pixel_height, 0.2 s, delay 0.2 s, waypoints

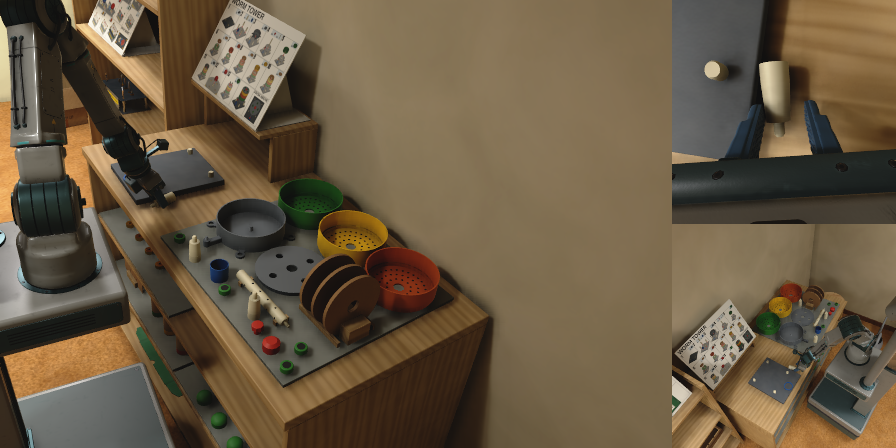R -388 914 1363, 27 91 30, 74 0 -67, 38. Camera 942, 6 57 82, 99 -11 0

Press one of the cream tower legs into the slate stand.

R158202019500500500501
